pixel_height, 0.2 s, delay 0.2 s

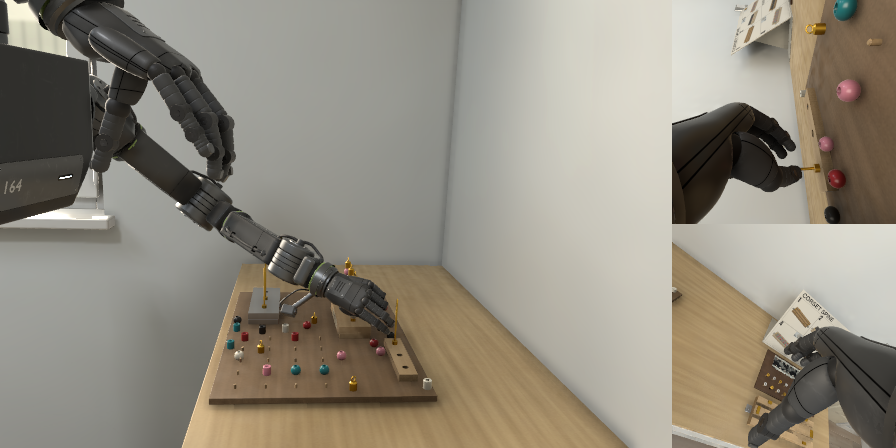R -137 38 416, 0 100 0, 100 0 -9, 81, tips 13 -10 103, 18 89 104, 3 90 105, -11 90 102, -24 88 86. L 94 353 874, 77 62 17, -40 26 88, 16, tips 12 -25 105, 20 -53 105, 6 -53 105, -8 -34 55, -18 -33 50. Base. Camera 416, 1 20 98, 100 -3 0

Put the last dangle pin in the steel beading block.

R160162377t500500500 L392323063500499500501i500499500m500501500r500500499l500500500 B500500500
